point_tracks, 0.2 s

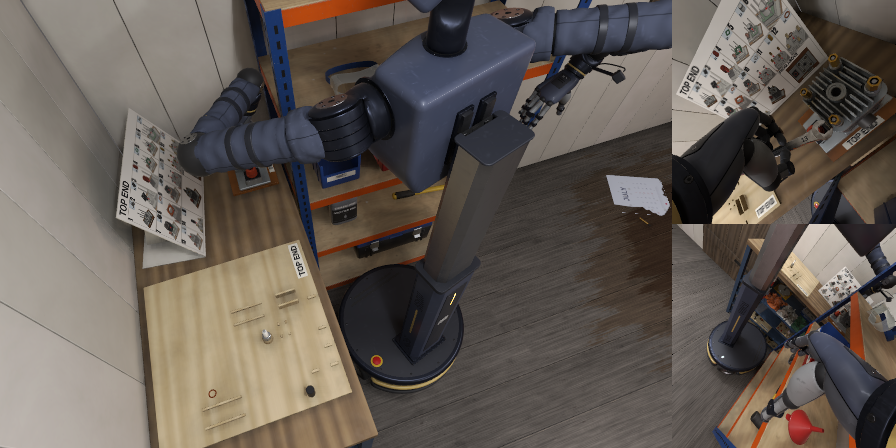R 613 -310 1250, 3 55 83, -88 41 -24, 96, tips 15 -12 123, 21 106 124, 4 106 125, -13 107 122, -28 104 102. L -265 -236 1294, 32 60 73, 94 -32 -15, 2, tips 18 -34 107, 19 -56 109, 6 -45 63, -10 -43 56, -22 -42 51. Base. Camera 1135, -4 -55 -83
0: (560.0, 83.9, 1.150)
1: (558.4, 110.8, 1.264)
2: (528.2, 124.6, 1.236)
3: (0.015, -0.012, 0.123)
4: (0.021, 0.106, 0.124)
5: (0.004, 0.106, 0.125)
6: (-0.013, 0.107, 0.122)
7: (-0.028, 0.104, 0.102)
10: (228.1, 114.4, 1.206)
11: (251.3, 144.2, 1.292)
12: (244.8, 146.7, 1.296)
13: (0.018, -0.034, 0.107)
14: (0.019, -0.056, 0.109)
15: (0.006, -0.045, 0.063)
16: (-0.010, -0.043, 0.056)
17: (-0.022, -0.042, 0.051)
base: (0.000, 0.000, 0.000)

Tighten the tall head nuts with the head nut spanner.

0: (560.0, 83.9, 1.151)
1: (558.4, 110.8, 1.264)
2: (528.2, 124.6, 1.237)
10: (228.0, 113.2, 1.208)
11: (250.8, 143.2, 1.295)
12: (244.9, 145.5, 1.298)
13: (0.019, -0.040, 0.103)
14: (0.019, -0.051, 0.106)
16: (-0.010, -0.043, 0.055)
17: (-0.021, -0.042, 0.052)
